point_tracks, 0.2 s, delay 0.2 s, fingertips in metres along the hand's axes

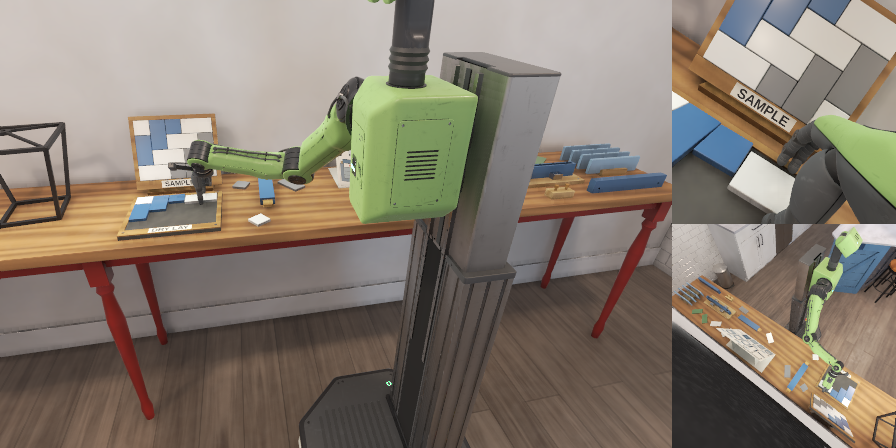R -452 -96 1326, -12 82 56, -26 -57 78, 54, tips 15 13 124, 24 82 125, 7 82 125, -10 43 55. Base. Camera 628, 2 -86 -51
0: (197.0, 161.7, 1.259)
1: (199.7, 200.1, 1.297)
2: (199.9, 188.7, 1.355)
3 thumb: (0.015, 0.013, 0.124)
4 index: (0.024, 0.082, 0.125)
5 middle: (0.007, 0.082, 0.125)
6 ring: (-0.010, 0.043, 0.055)
base: (0.000, 0.000, 0.000)

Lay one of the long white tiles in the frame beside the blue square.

0: (200.4, 161.8, 1.256)
1: (199.8, 199.8, 1.297)
2: (198.9, 186.9, 1.353)
3 thumb: (0.015, 0.011, 0.124)
6 ring: (-0.010, 0.041, 0.059)
base: (0.000, 0.000, 0.001)
